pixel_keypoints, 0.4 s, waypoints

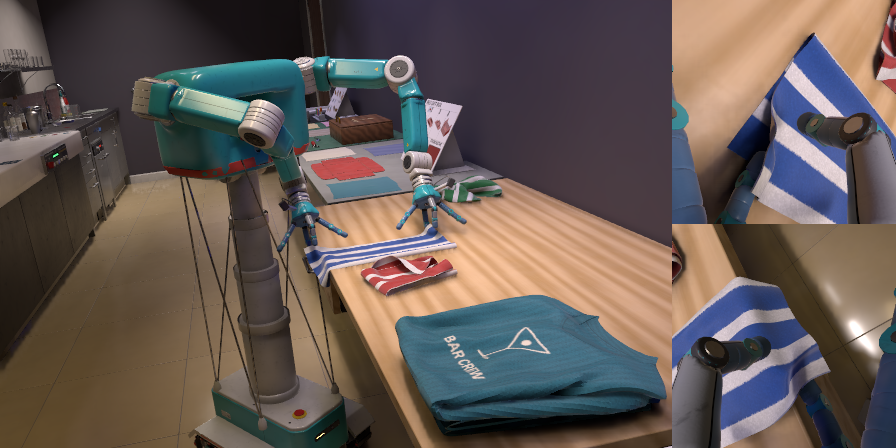R -62 59 1657, 29 87 -40, -16 46 87, 30, tips 0 -22 123, 93 0 111, 0 22 123, -96 0 109. L 273 11 1703, 15 89 -42, 10 -44 -89, 31, tips 0 22 123, 94 0 110, 0 -22 123, -96 0 108. Base. Camera 1357, -11 -95 -29

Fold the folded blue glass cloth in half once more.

R465474501478523499475536504t500500500i503500497m500501500r500500500 L586448501597496499592510503t500500499i503500498m500500500r500500500 B500500500
